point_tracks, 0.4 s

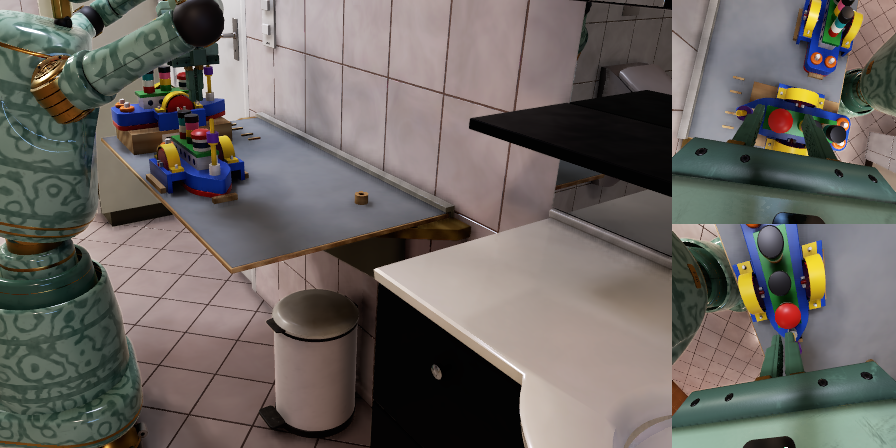R -331 -303 1493, -2 91 41, 84 -21 50, 5. L -442 -529 1852, 24 97 -2, -85 20 -49, 53. Base. Camera 1331, 2 -91 -40
0: (190.9, 42.5, 1.444)
1: (189.7, 95.4, 1.487)
2: (200.0, 94.2, 1.499)
10: (174.5, 2.8, 1.854)
11: (172.1, 43.1, 1.834)
12: (196.1, 41.6, 1.871)
base: (0.000, 0.000, 0.000)

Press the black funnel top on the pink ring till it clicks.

0: (197.2, 28.3, 1.361)
1: (195.2, 84.9, 1.402)
2: (207.0, 83.7, 1.416)
10: (174.5, 3.0, 1.854)
11: (172.1, 43.3, 1.834)
12: (196.1, 41.8, 1.870)
